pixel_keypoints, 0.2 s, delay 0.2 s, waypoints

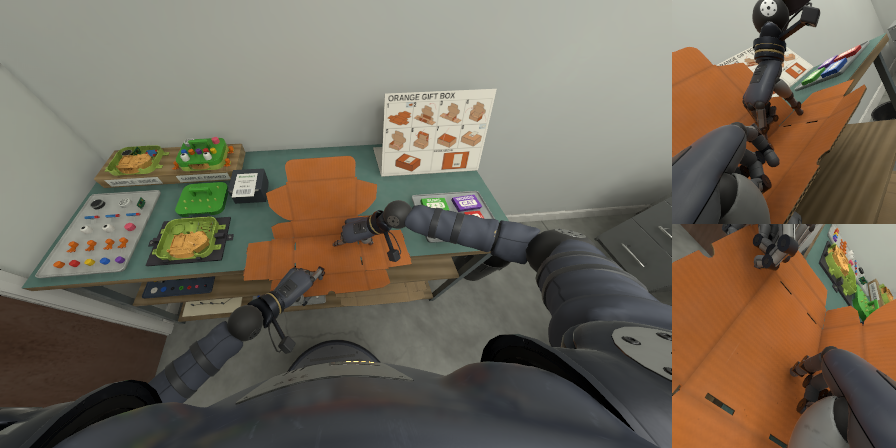R 56 67 749, 0 37 93, -100 5 -2, 73, tips 14 -12 122, 13 107 123, 6 44 74, -10 40 66, -21 39 60. L -57 184 660, 38 25 89, -53 85 -1, 30, tips 16 -15 107, 16 -78 108, 6 -43 74, -10 -40 66, -22 -39 60. Base. Head -6 56. Camera 669, 0 -56 -83

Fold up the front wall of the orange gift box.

R518513515528530511505531515t502504501i504486504m500500500r500500501l500500500 L457562476474580477482562481t499500500i500500500m500500500r500500500l501500500 B500500500
